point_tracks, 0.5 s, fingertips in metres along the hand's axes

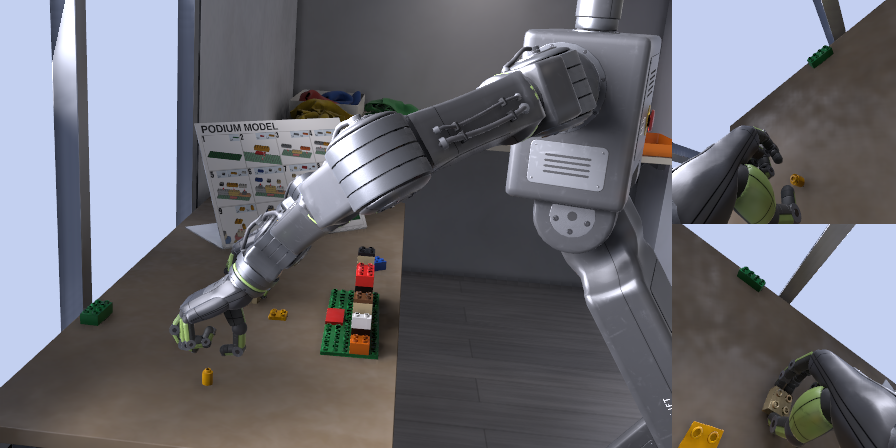R -162 125 1478, -6 96 26, -98 -11 19, 29, tips 15 24 124, 24 68 126, 7 69 125, -10 40 66, -21 39 60. L -186 195 1143, -6 96 28, 99 8 -7, 17, tips 17 -24 107, 17 -70 107, 6 -43 74, -10 -40 66, -21 -39 60. Base. Camera 1293, 6 -96 -27
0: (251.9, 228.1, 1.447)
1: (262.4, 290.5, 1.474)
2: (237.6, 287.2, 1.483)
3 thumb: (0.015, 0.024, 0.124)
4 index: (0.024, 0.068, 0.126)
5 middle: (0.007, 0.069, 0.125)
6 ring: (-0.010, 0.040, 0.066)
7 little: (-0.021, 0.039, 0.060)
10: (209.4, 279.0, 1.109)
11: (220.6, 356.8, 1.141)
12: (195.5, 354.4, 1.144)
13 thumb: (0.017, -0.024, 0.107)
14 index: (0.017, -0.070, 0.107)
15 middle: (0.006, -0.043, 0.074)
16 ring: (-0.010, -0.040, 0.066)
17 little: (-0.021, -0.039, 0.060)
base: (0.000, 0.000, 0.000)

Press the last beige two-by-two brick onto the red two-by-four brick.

0: (254.3, 220.7, 1.441)
1: (260.4, 282.9, 1.470)
2: (244.2, 280.7, 1.476)
3 thumb: (0.017, 0.045, 0.119)
4 index: (0.022, 0.057, 0.123)
5 middle: (0.006, 0.060, 0.122)
6 ring: (-0.010, 0.040, 0.063)
7 little: (-0.021, 0.039, 0.056)
10: (209.4, 279.0, 1.109)
11: (220.5, 356.8, 1.141)
12: (195.6, 354.4, 1.144)
